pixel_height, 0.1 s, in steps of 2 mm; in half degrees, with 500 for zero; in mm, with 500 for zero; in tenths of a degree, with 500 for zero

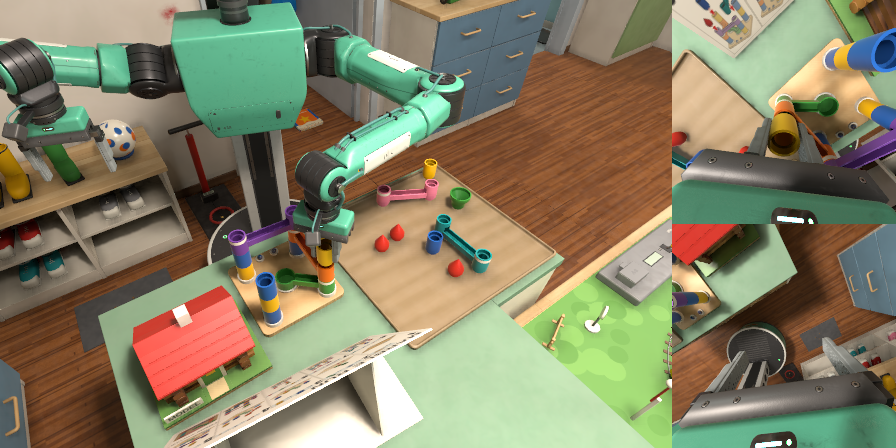R -514 490 640, 0 100 0, -97 0 -23, 110. L -30 654 555, 0 100 1, -94 0 34, 36. Base. Camera 1561, -1 71 70, 100 1 0

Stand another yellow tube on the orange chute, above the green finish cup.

R078168535500500500500 L324253453500500500490
